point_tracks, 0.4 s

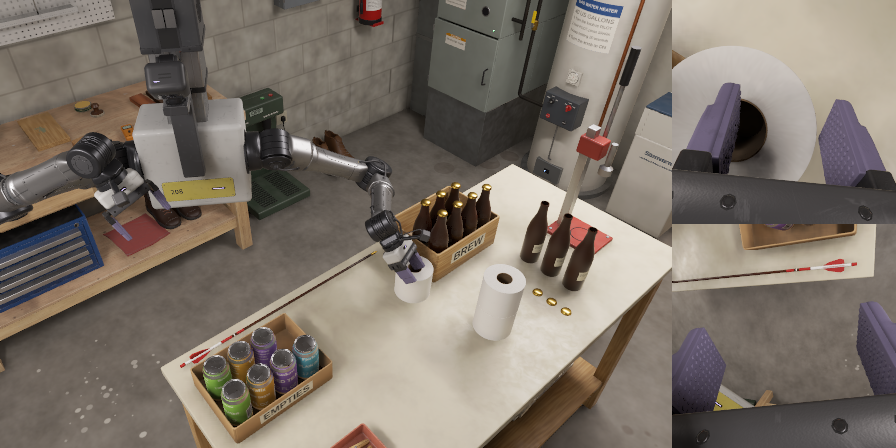R -419 -12 1205, 45 73 50, -70 64 -31, 94. L 229 141 1620, 57 78 26, -48 57 -67, 57. Base. Camera 1264, -1 -76 -65
0: (107.6, 174.7, 1.145)
1: (164.6, 201.0, 1.223)
2: (122.5, 234.4, 1.188)
10: (390.6, 239.4, 1.589)
11: (407.6, 279.3, 1.594)
12: (417.6, 262.9, 1.646)
base: (0.000, 0.000, 0.000)

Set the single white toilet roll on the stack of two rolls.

0: (107.6, 174.7, 1.145)
1: (164.6, 201.0, 1.223)
2: (122.6, 234.3, 1.187)
10: (390.4, 241.0, 1.593)
11: (407.4, 280.7, 1.598)
12: (417.4, 264.3, 1.650)
